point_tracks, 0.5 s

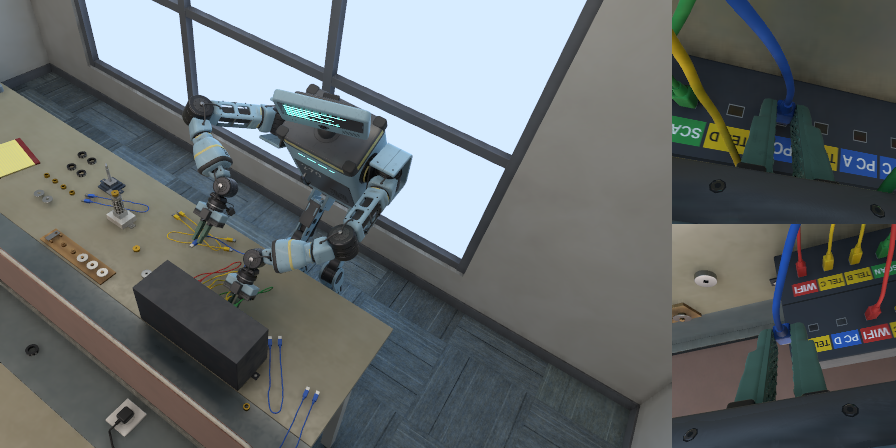R -491 52 1782, -49 87 6, 82 48 -31, 13. L -372 303 1744, -46 88 9, 83 47 -29, 13. Base. Camera 1568, 12 -68 -72
0: (213.0, 208.0, 1.776)
1: (193.6, 235.2, 1.787)
2: (200.4, 239.7, 1.777)
10: (243.3, 279.9, 1.733)
11: (231.8, 312.5, 1.739)
12: (224.3, 307.5, 1.749)
base: (0.000, 0.000, 0.000)

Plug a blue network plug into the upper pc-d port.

0: (211.6, 209.1, 1.775)
1: (193.9, 237.4, 1.785)
2: (198.1, 240.1, 1.779)
10: (239.3, 285.6, 1.716)
11: (225.9, 317.3, 1.725)
12: (221.5, 314.3, 1.731)
base: (0.001, 0.000, -0.001)
